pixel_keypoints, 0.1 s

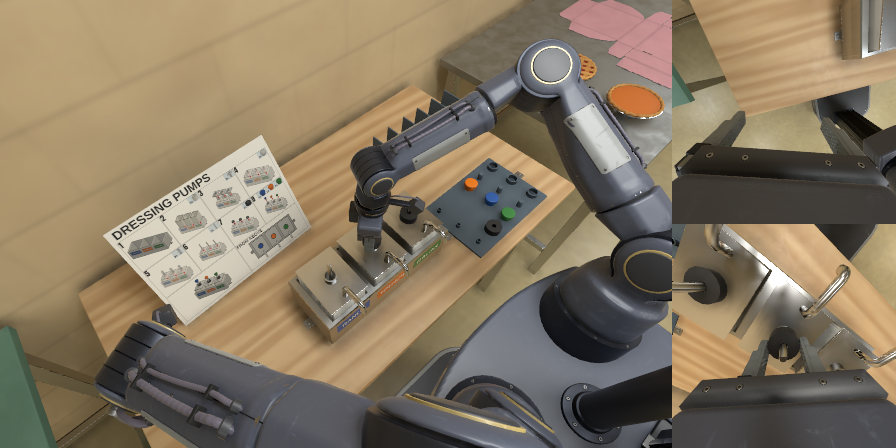R 77 31 847, 5 55 83, -15 83 -54, 43. L -179 263 559, 5 55 84, 94 -31 15, 110. Base. Camera 906, -5 -55 -83

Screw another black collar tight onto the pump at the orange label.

R535474506534507501532535510 L350738500422737500337785500 B500500500
